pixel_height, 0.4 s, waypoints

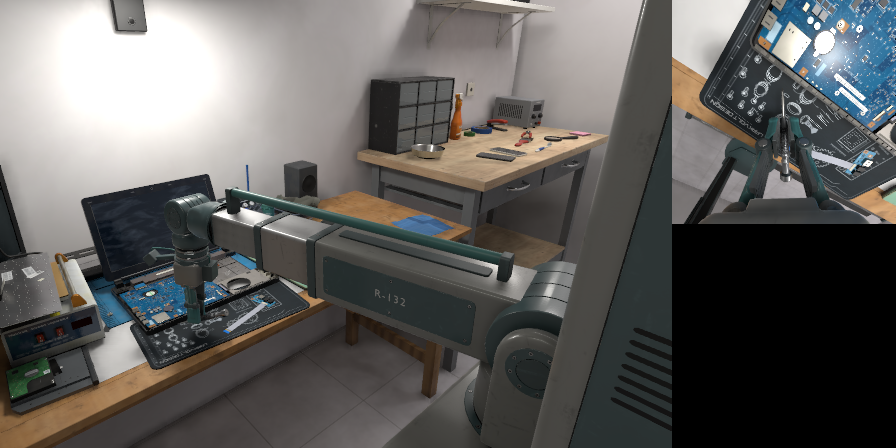R -294 529 774, -5 100 -2, 16 3 99, 10. Base. Camera 576, 0 38 92, 100 -1 0

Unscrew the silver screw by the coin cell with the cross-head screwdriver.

R203303053495530473498
